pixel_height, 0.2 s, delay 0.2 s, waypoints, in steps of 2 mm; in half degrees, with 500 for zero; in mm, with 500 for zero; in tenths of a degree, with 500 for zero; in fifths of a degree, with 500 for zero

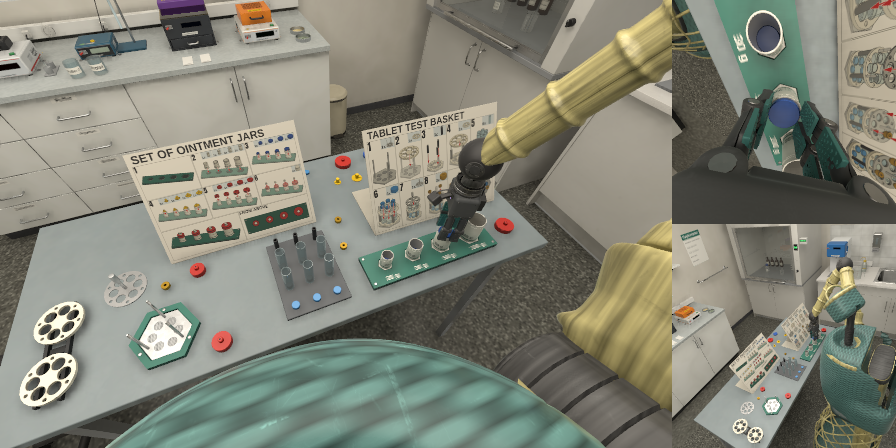R 297 632 491, 0 100 0, 16 0 99, 37. Base. Head -20 51. Camera 1601, 0 78 63, 100 0 0

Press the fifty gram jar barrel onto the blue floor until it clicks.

R447228484500499500506 B500500500 E501500
